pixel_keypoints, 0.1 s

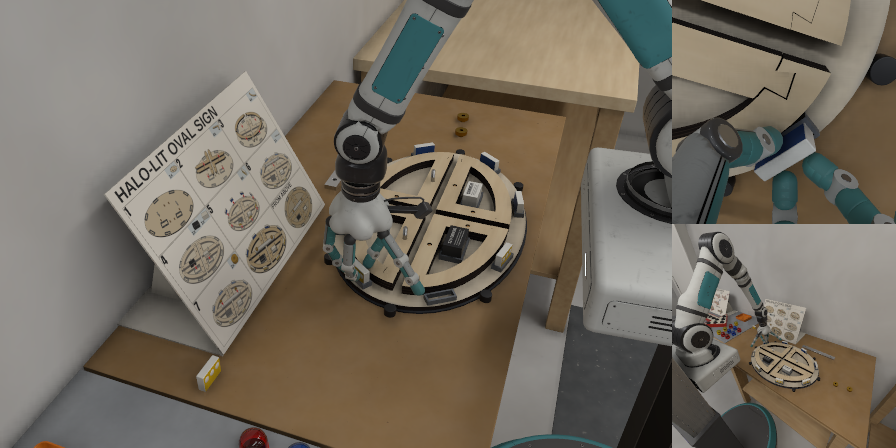R 40 68 1142, 1 79 62, -85 33 -41, 23, tips 0 -16 147, 112 -36 129, 12 17 147, -12 18 147, -112 -36 129. Base. Camera 786, -1 -80 -60

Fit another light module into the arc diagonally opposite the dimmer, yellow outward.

R522456486533536489510552486t500493499i500500500m500500499r500500499l500500500 B500500500
